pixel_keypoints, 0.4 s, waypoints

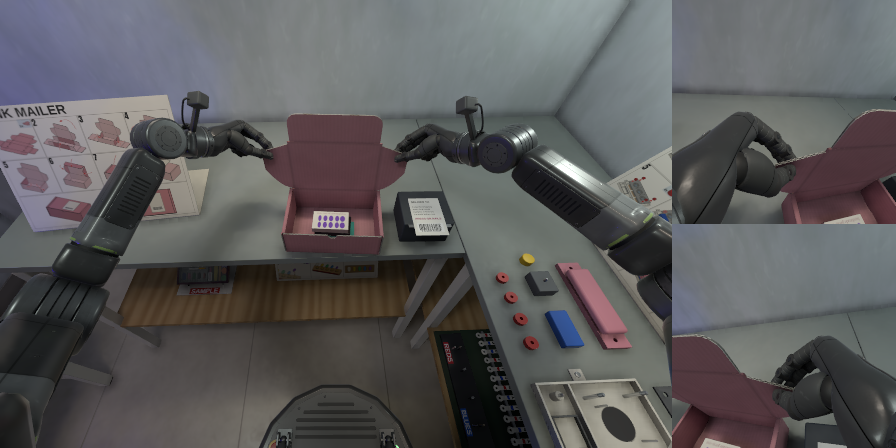R 145 -157 648, -76 31 57, 13 -78 61, 0, tips 15 39 124, 23 51 124, 4 51 126, -10 41 58, -21 40 53. L -156 -165 656, 76 37 53, 5 79 -62, 0, tips 15 -39 123, 23 -51 125, 9 -52 124, -9 -40 59, -21 -40 54. Base. Head 0 50. Camera 1383, 0 -61 -79

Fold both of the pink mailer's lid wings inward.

R614372469560405494564395498t504525488i498490495m501485491r500501498l500501498 L380363469433399496431392495t503476489i497513494m497511493r499499498l500499498 B500500500 E499500
